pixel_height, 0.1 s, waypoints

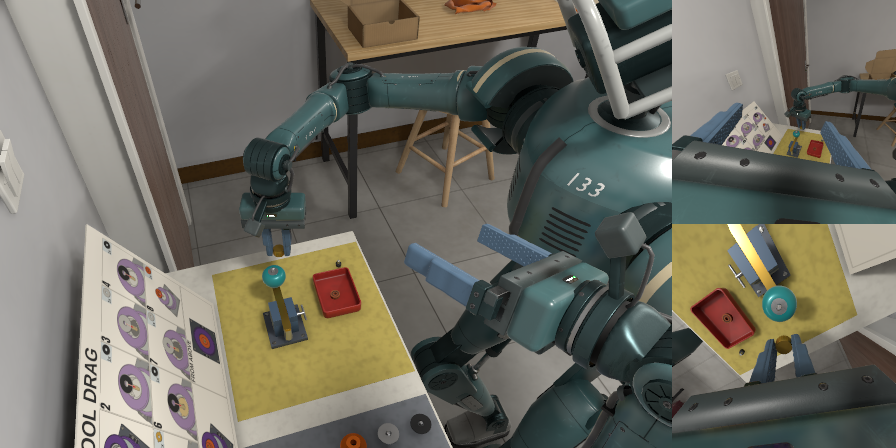R -124 741 705, 0 100 0, -100 0 3, 22. L 109 380 360, -66 11 74, 72 38 59, 110. Base. Camera 841, -1 69 72, 100 2 0

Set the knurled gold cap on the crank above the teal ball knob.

R274246126501483499478 L457246461 B500500500
